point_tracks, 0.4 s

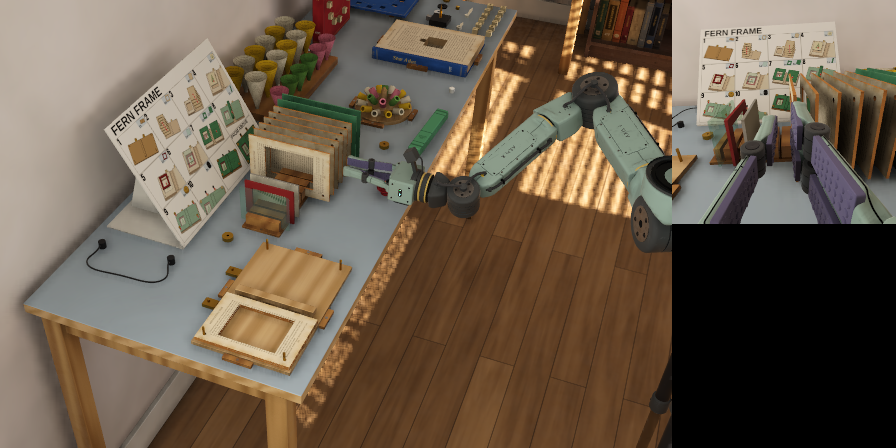R 37 -117 1881, -93 -25 28, 37 -54 76, 12. Base. Camera 1220, 1 -77 -63
0: (405.2, 181.8, 1.848)
1: (349.6, 172.2, 1.869)
2: (354.9, 164.9, 1.893)
base: (0.000, 0.000, 0.000)

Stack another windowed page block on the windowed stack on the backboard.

0: (387.8, 173.4, 1.870)
1: (333.1, 164.6, 1.892)
2: (338.6, 156.8, 1.915)
